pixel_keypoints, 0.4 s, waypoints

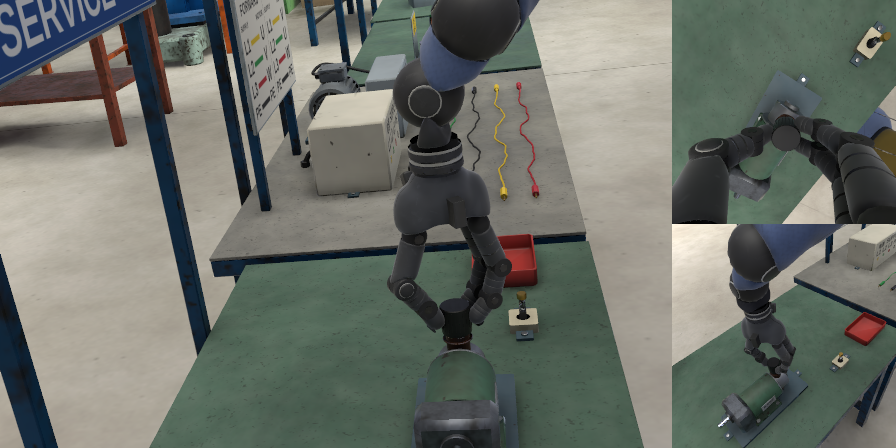R 138 100 1107, 14 92 38, 93 -25 26, 24, tips 0 -24 176, 15 23 178, -15 23 177. Base. Camera 667, -14 -92 -37

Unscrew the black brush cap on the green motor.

R606486498613633491619616504t500524489i500478492m500482493 B500500500
